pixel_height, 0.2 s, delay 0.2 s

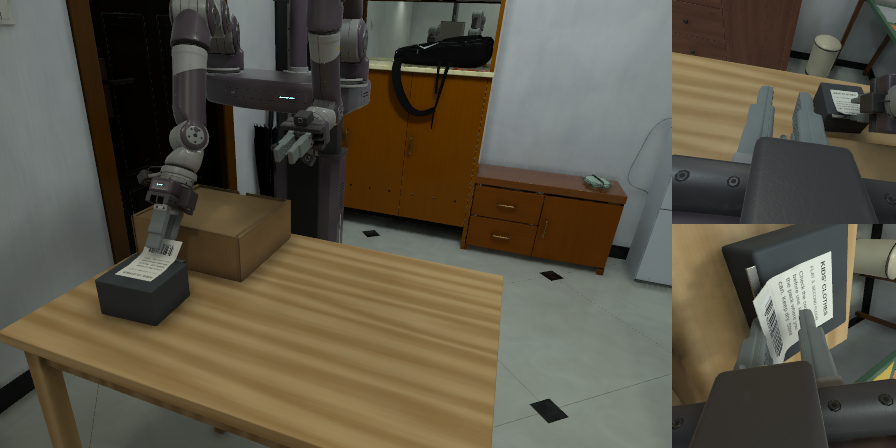R -330 406 791, -17 82 -55, -23 -58 -78, 27. L -92 243 886, -35 25 -90, -93 1 36, 20. Base. Camera 510, 2 41 91, 100 -4 0

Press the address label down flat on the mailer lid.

R160242103491500502487 L285153267
